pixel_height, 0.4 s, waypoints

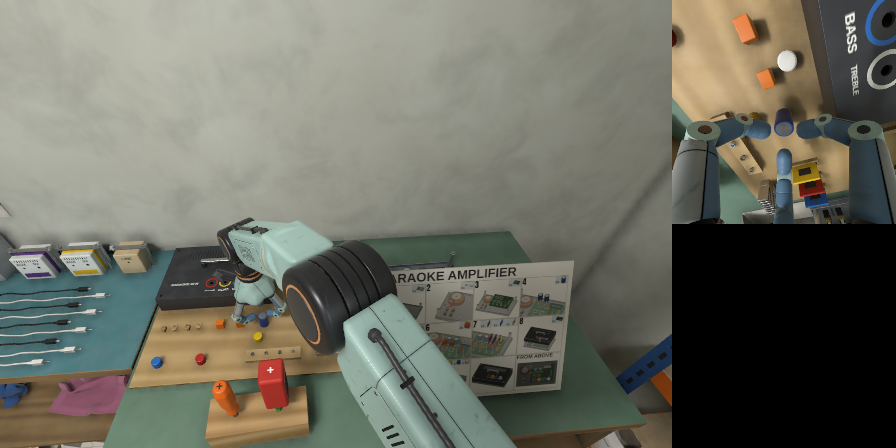R -187 705 472, 1 100 0, 71 0 70, 32, tips 0 -24 132, 21 12 132, -20 12 132. Base. Camera 762, 0 66 75, 100 0 0

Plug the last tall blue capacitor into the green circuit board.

R261316040500500500500t500500500i500500500m500500500 B500500500
